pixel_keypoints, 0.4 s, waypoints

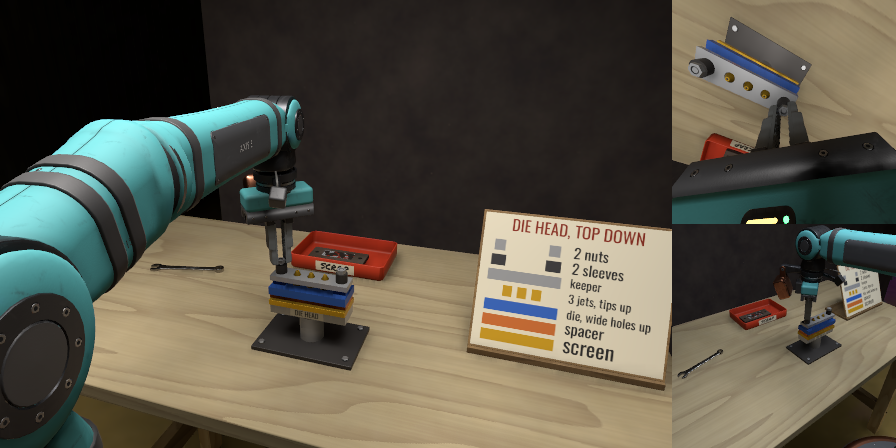R -95 54 822, 1 93 37, -93 15 -34, 12. Base. Camera 519, 0 -93 -38

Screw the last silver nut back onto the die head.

R441445503449548487440544514 B500500500
